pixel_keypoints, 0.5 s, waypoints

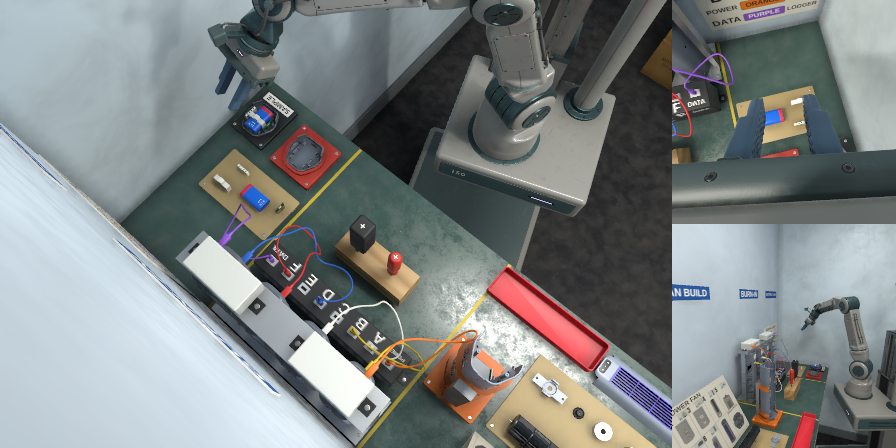R -200 -238 1107, -48 59 65, -62 -75 23, 32. Camera 1351, -5 -34 -94

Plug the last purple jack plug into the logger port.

done
